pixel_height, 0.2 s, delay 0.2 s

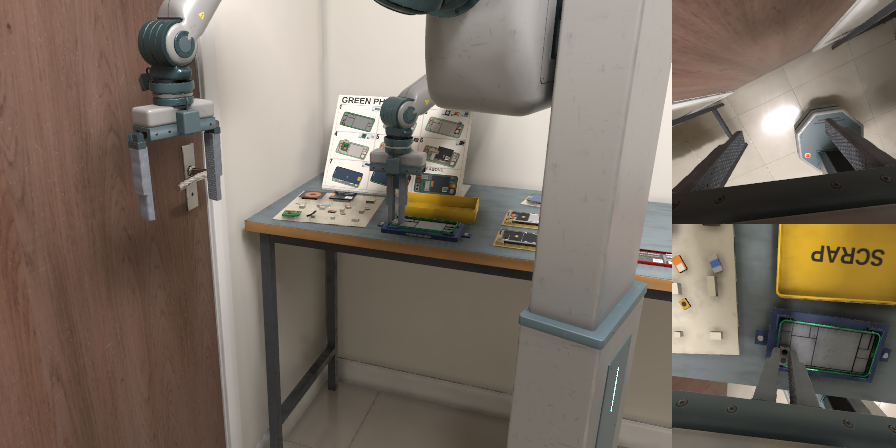R 148 500 1439, 0 100 0, 93 0 -37, 14. L -261 316 992, 0 100 0, 63 0 77, 128. Base. Camera 534, 0 34 94, 100 0 0

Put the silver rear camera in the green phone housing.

R395216033500500500515 L182201217
